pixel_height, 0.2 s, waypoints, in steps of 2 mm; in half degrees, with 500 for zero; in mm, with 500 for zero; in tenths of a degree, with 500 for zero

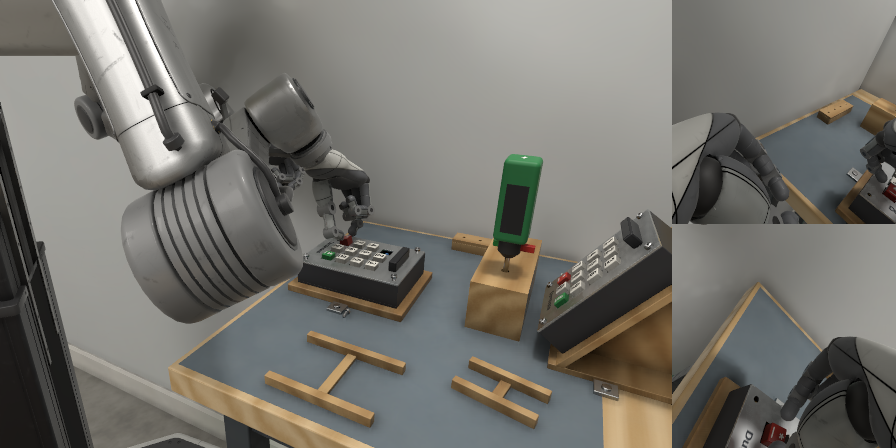R 20 287 680, 19 95 -25, 62 9 78, 10, tips 17 32 123, 18 69 124, 7 47 79, -11 43 70. L -94 251 817, 32 69 -65, -85 -9 -52, 3, tips 17 -36 122, 18 -65 124, 7 -47 81, -11 -44 71. Base. Camera 1230, 0 36 93, 100 -1 0

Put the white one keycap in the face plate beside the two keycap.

R347227477500500500501t500500500i500500500m500500501r500500500 L284189490500500500501t500501500i500500500m500500500r500500501 B500500500
